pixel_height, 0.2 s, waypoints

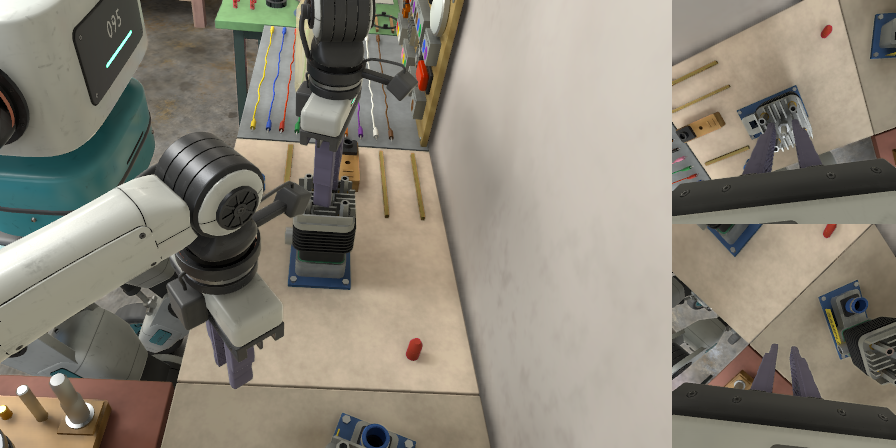R -72 506 282, 0 100 0, 61 0 -79, 22. L 25 483 556, 1 100 0, -26 0 -97, 29. Base. Camera 644, 6 70 71, 100 -8 0

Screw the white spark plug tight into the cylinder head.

R232363138 L325188161499449500500 B500500500
